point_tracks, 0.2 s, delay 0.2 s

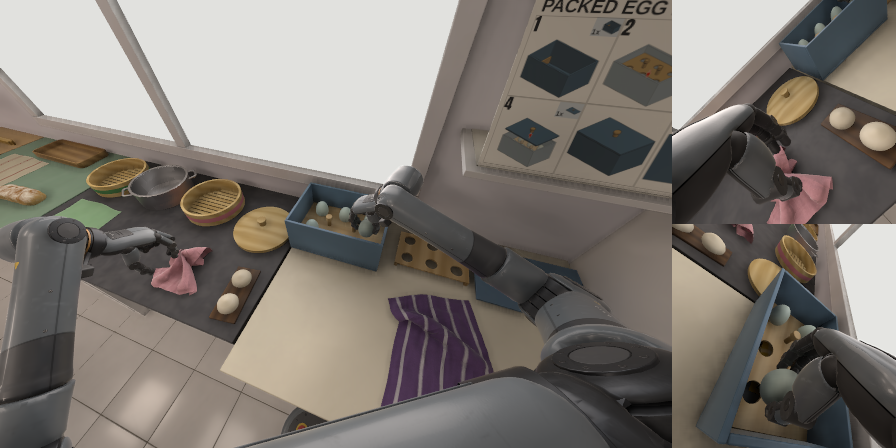R 93 9 705, 16 63 76, -82 -34 46, 42, tips 17 15 123, 26 74 125, 6 73 124, -13 42 57. L -460 97 588, 1 68 74, -47 65 -59, 44, tips 16 -16 124, 26 -77 125, 6 -77 124, -13 -40 67. Base. Camera 1457, 0 -67 -74
0: (361.8, 198.6, 0.615)
1: (373.3, 229.4, 0.691)
2: (356.0, 222.6, 0.719)
3: (0.017, 0.015, 0.123)
4: (0.026, 0.074, 0.125)
5: (0.006, 0.073, 0.124)
6: (-0.013, 0.042, 0.057)
10: (128.2, 230.3, 0.499)
11: (147.8, 269.5, 0.569)
12: (170.6, 251.3, 0.607)
13: (0.016, -0.016, 0.124)
14: (0.026, -0.077, 0.125)
15: (0.006, -0.077, 0.124)
16: (-0.013, -0.040, 0.067)
base: (0.000, 0.000, 0.000)

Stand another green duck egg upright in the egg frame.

0: (361.4, 201.4, 0.622)
1: (370.7, 230.7, 0.702)
2: (357.6, 225.4, 0.724)
3: (0.018, 0.029, 0.122)
4: (0.025, 0.066, 0.123)
5: (0.006, 0.066, 0.122)
6: (-0.013, 0.041, 0.058)
10: (128.1, 230.4, 0.499)
11: (147.8, 269.5, 0.569)
12: (170.5, 251.4, 0.607)
15: (0.006, -0.077, 0.125)
